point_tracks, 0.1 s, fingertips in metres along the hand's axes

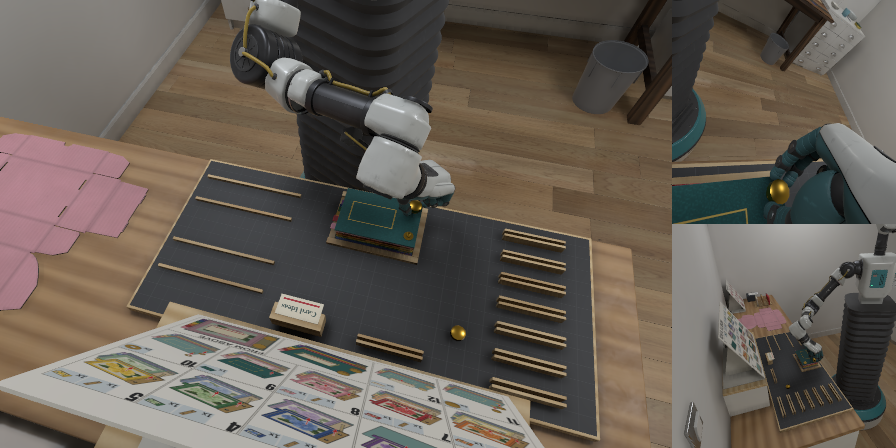R 149 -38 787, 3 53 84, 77 -55 32, 21, tips 15 26 124, 24 61 126, 6 62 126, -10 40 66, -21 39 59. Base. Camera 725, -3 -53 -85
0: (424.5, 160.0, 0.685)
1: (407.2, 208.4, 0.780)
2: (422.8, 196.7, 0.793)
3 thumb: (0.015, 0.026, 0.124)
4 index: (0.024, 0.061, 0.126)
5 middle: (0.006, 0.062, 0.126)
6 ring: (-0.010, 0.040, 0.066)
7 little: (-0.021, 0.039, 0.059)
base: (0.000, 0.000, 0.000)

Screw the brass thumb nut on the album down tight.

0: (424.4, 160.1, 0.685)
1: (410.3, 205.9, 0.783)
2: (419.3, 199.1, 0.790)
3 thumb: (0.016, 0.037, 0.122)
4 index: (0.023, 0.056, 0.124)
5 middle: (0.006, 0.055, 0.123)
6 ring: (-0.010, 0.040, 0.064)
7 little: (-0.021, 0.039, 0.058)
base: (0.000, 0.000, -0.001)
